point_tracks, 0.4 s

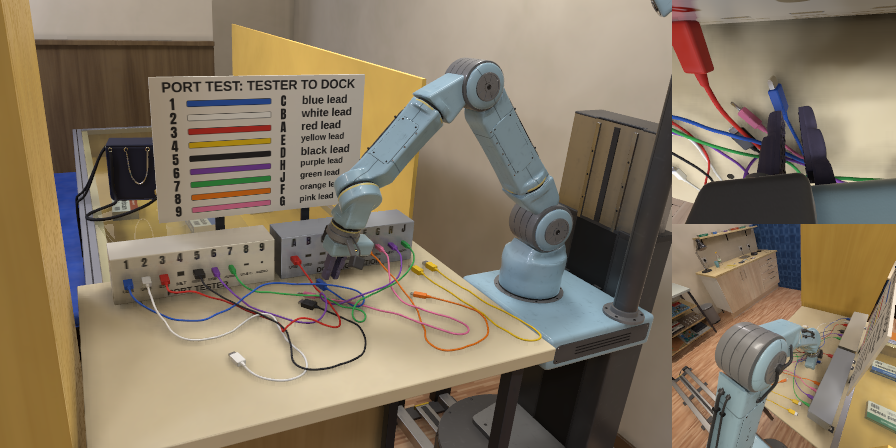R -16 104 1234, -31 86 40, 80 1 60, 13. Base. Camera 599, 5 -93 -38
0: (345.4, 223.1, 1.187)
1: (321.3, 272.5, 1.224)
2: (333.9, 271.8, 1.244)
base: (0.000, 0.000, 0.000)

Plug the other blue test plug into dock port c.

0: (335.2, 224.6, 1.167)
1: (319.1, 274.3, 1.219)
2: (331.4, 270.6, 1.237)
